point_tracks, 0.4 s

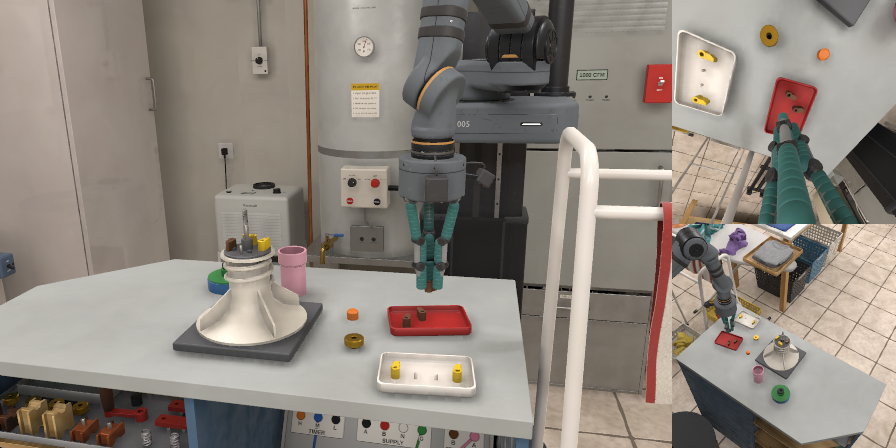R 148 88 944, 2 96 28, -84 -14 53, 14. Camera 436, -2 -96 -28
0: (430.0, 205.5, 0.910)
1: (438.0, 280.4, 0.935)
2: (418.6, 276.5, 0.953)

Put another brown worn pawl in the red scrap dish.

0: (436.6, 232.7, 0.923)
1: (443.8, 305.6, 0.948)
2: (426.5, 302.3, 0.963)
